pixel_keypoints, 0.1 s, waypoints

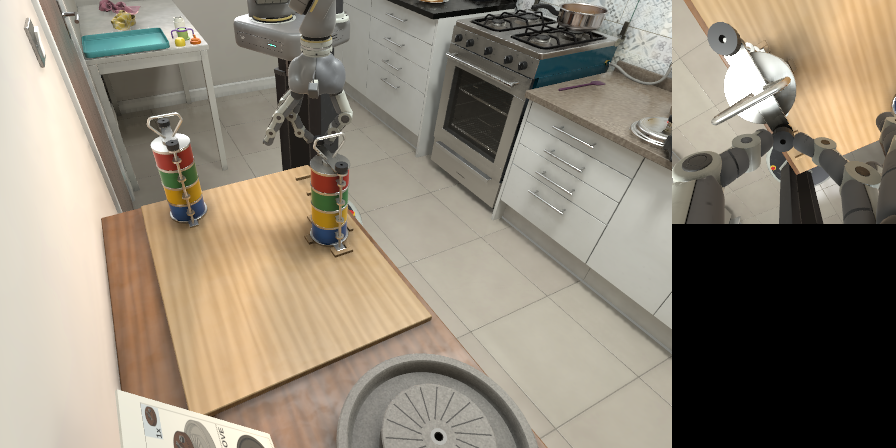R -39 -195 921, -1 76 64, -100 -6 6, 20, tips 0 -24 175, 30 104 172, 0 19 177, -30 105 171. Base. Camera 701, 1 -77 -64

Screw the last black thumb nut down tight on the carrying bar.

R480285500486368496476364504t500509497i500494503m500486495r500494504 B500500500
